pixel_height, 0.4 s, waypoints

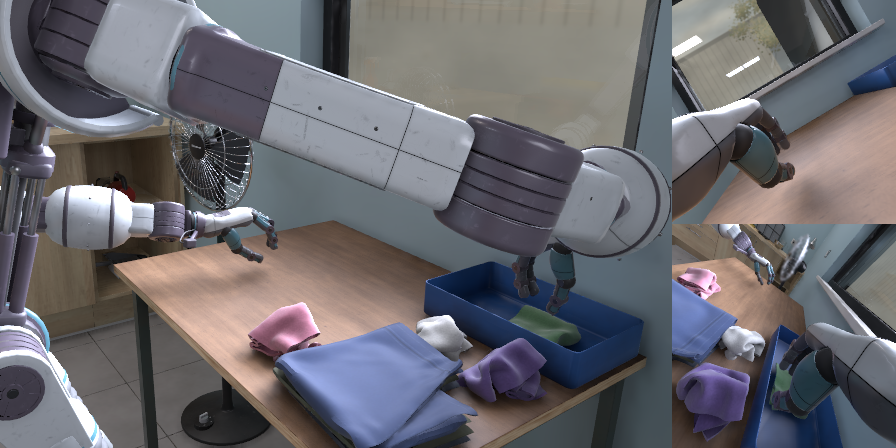R 375 468 1045, -1 99 13, -47 -12 87, 41, tips 21 28 153, 29 89 155, 6 89 154. L -167 564 1505, 58 77 27, -67 64 -38, 25, tips 21 -35 153, 30 -81 154, 6 -81 154. Base. Camera 619, 1 31 95, 100 -2 0

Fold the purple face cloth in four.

R524310137497496499501t500500500i500500500m500501500 L263249054500500500499t500500500i500499500m500499500 B500500500
